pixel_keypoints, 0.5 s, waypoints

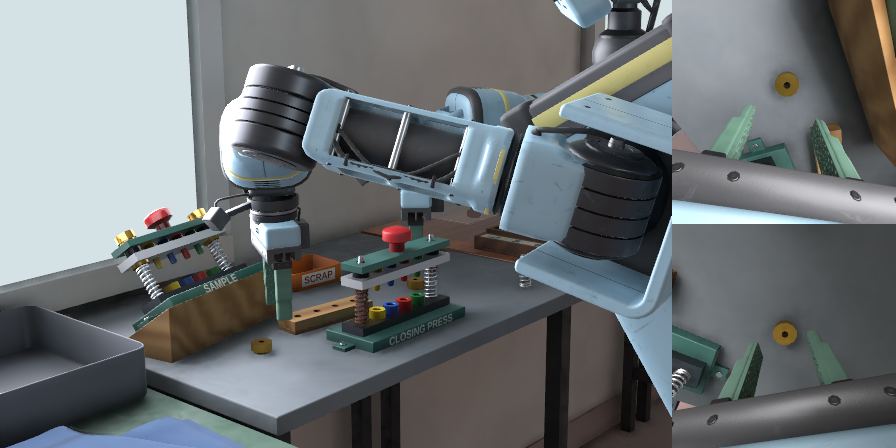R 129 54 1776, 1 98 22, 5 -22 97, 50. L -79 109 1502, 4 97 24, -26 -22 94, 62. Base. Camera 518, -2 -97 -23

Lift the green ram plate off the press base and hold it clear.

R578438500578554500578538500 L539349521521470514563482527 B500500500
